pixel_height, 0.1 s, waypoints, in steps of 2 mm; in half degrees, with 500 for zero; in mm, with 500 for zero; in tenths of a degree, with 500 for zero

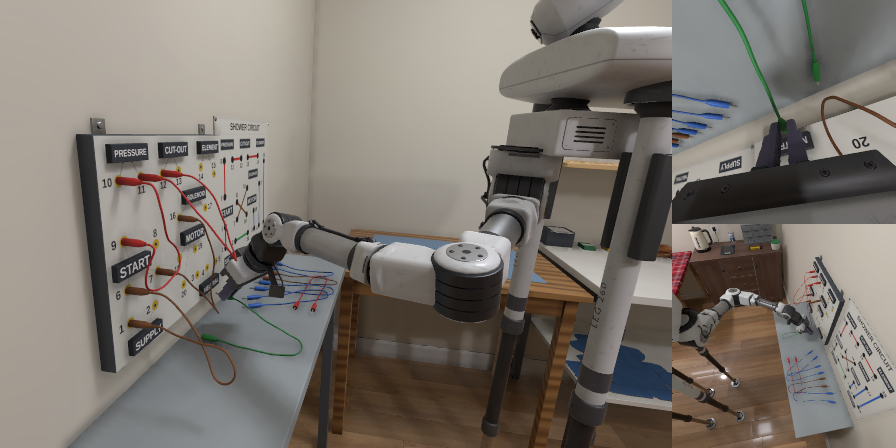R -222 362 769, -58 76 29, -46 -1 -89, 10. Base. Camera 1247, 1 24 97, 100 -6 0

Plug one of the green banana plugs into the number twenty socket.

R240279461500500499490 B500499500
